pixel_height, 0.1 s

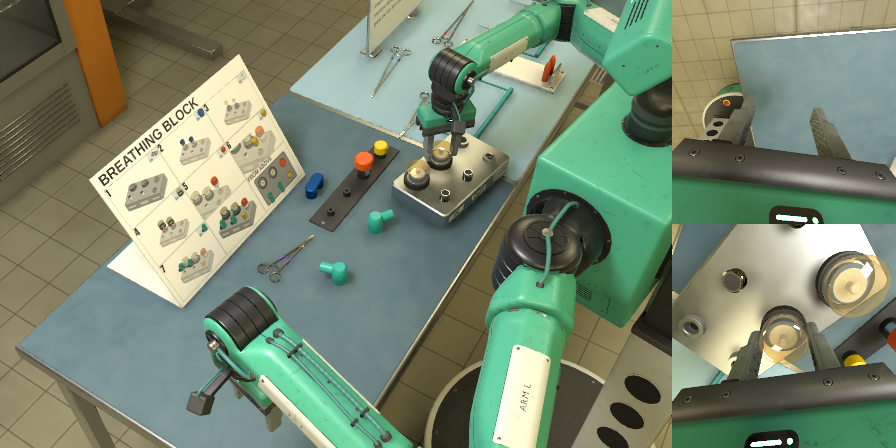R 221 1081 1170, 0 100 0, -96 0 -29, 48. L -115 976 521, 1 100 0, -69 1 72, 62. Base. Camera 1158, 0 75 67, 100 0 0

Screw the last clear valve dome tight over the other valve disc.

R440151078500554500490 L256405182 B500500500
